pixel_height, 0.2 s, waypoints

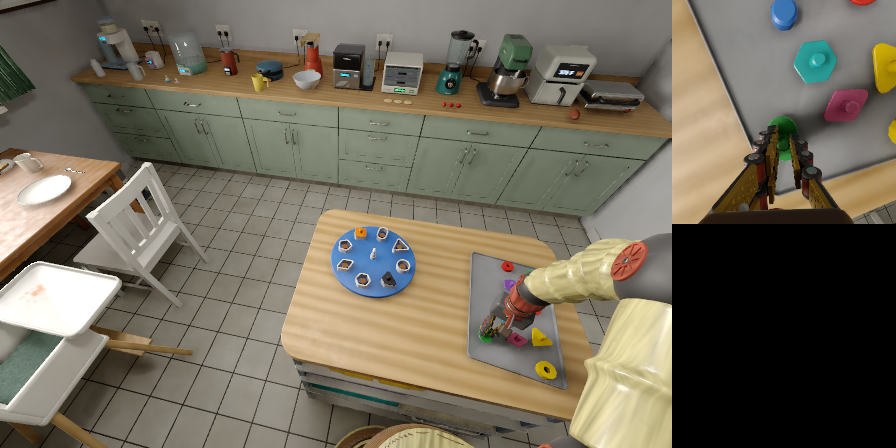R 480 873 321, 0 100 1, 80 0 -61, 14. Base. Camera 916, 0 75 66, 100 0 0

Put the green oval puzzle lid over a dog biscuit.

R490322080500500500494 B500500500
